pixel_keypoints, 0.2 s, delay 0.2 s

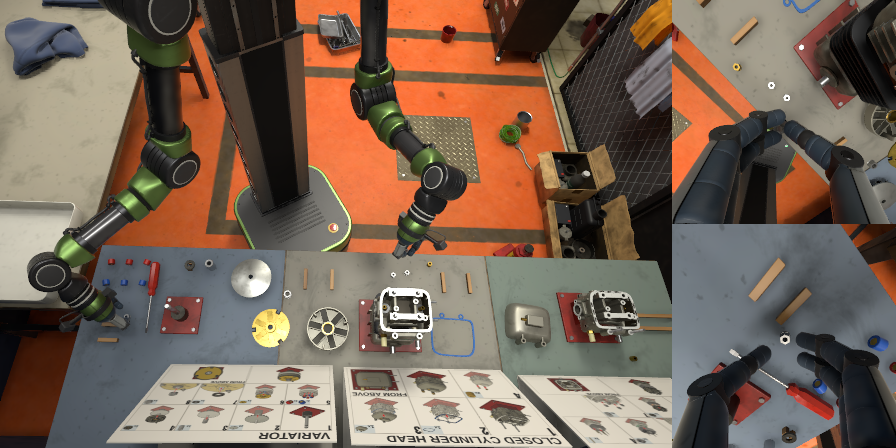R -563 235 997, -4 41 91, -74 -63 25, 25, tips 0 -22 145, 12 20 147, -12 20 147. L 180 69 986, -1 53 85, -71 59 -38, 0, tips 0 9 145, 12 -7 147, -12 -9 147. Base. Camera 1080, 4 -41 -91

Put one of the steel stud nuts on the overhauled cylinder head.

R260618500291644499278623501t500500501i500500500m500500500 L589497385577547391581534399t500493497i500506498m500506498 B500500500
